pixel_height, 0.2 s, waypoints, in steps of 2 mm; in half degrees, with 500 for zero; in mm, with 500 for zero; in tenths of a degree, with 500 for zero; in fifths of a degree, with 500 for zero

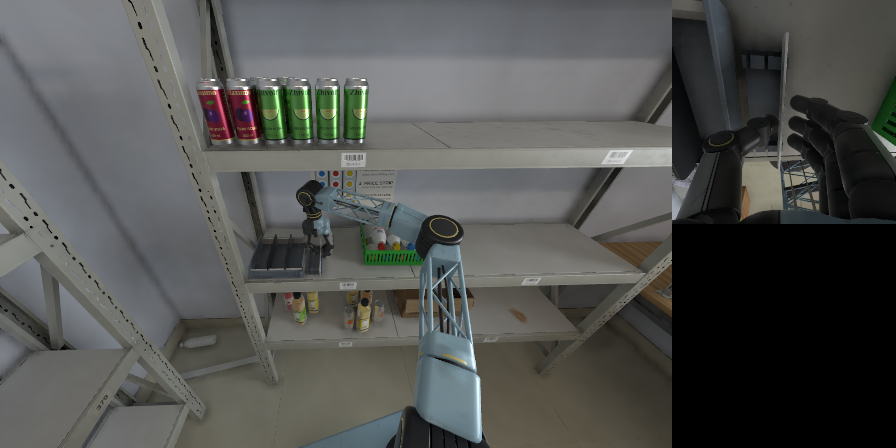R -68 662 774, 10 100 1, 99 -10 4, 11, tips 0 -19 176, 30 16 178, 0 16 178, -30 16 178. Base. Head -15 34. Camera 1651, 0 56 83, 100 0 0

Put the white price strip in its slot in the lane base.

R319251490500501500499t500500500i500499500m500499500r500499500 B500500500
